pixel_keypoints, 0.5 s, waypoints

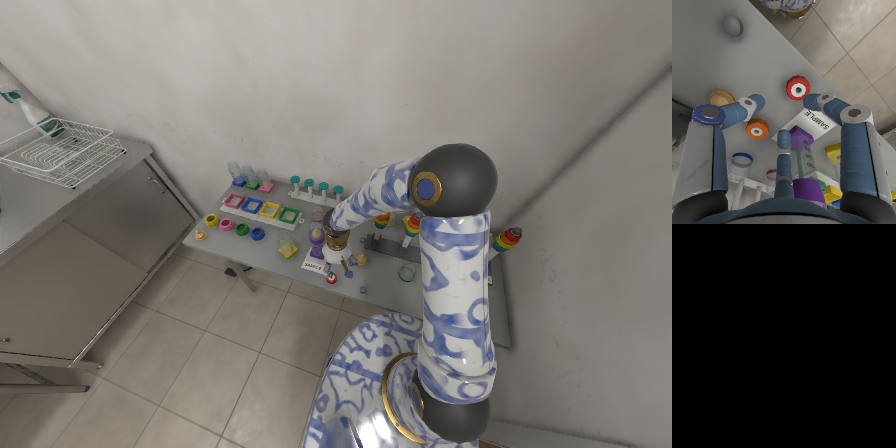R 3 144 773, 0 60 80, -99 -11 8, 51, tips 0 -33 147, 29 17 147, -29 17 147. Base. Camera 1592, 0 -59 -80

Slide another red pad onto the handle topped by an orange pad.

R493545510503572509486569508i500500500m500500500 B500500500
